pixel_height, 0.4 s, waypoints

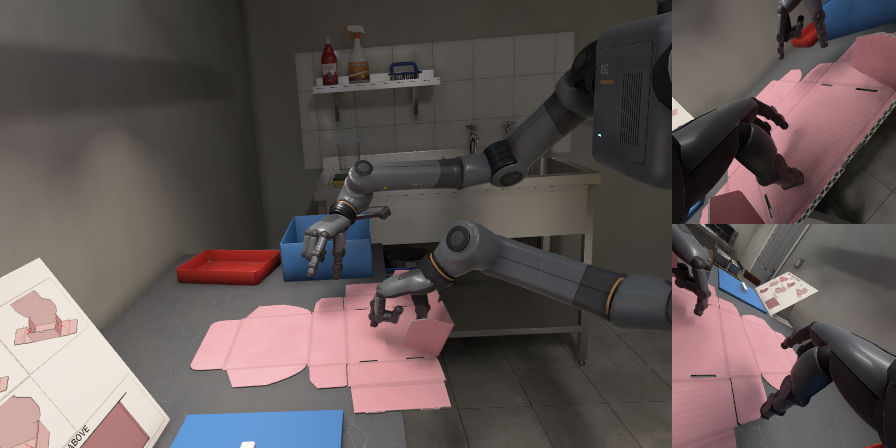R -58 389 1116, -23 92 -31, -56 -39 -73, 62, tips 17 -7 124, 28 99 125, 6 44 75, -13 40 67. L 77 440 922, -17 98 7, 93 18 -32, 46, tips 17 -4 124, 27 -89 125, 6 -43 74, -13 -41 67. Base. Camera 469, -2 25 97, 100 7 0

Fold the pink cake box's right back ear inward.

R314285044496505503501t500500500i499500500m500500500r500500500 L394336011504496504500t500500500i500500500m500500500r500500500 B500500500
